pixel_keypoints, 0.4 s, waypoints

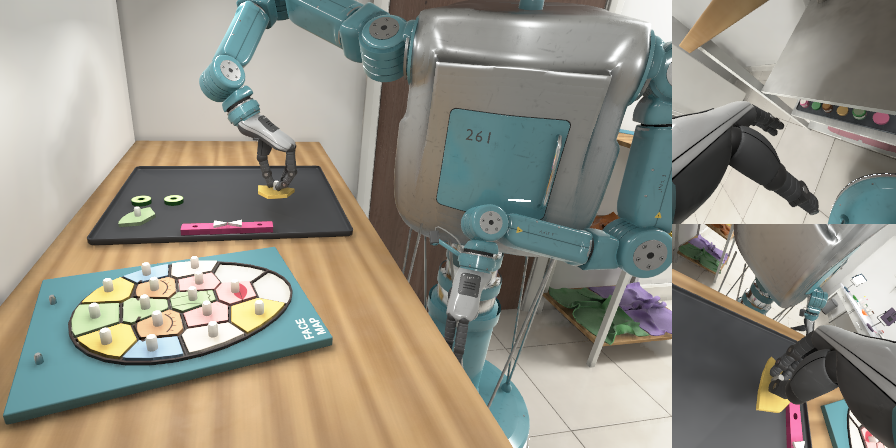R -122 -86 903, -6 91 42, 96 16 -22, 4, tips 15 35 124, 24 54 126, 6 55 125. L 220 213 829, -1 84 54, 31 -51 80, 96, tips 15 12 123, 21 -106 124, 4 -106 125. Base. Camera 1181, 6 -91 -42

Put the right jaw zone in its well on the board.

R418380307416481319424485318t501506498i499497498m500498499 L626595500 B500500500
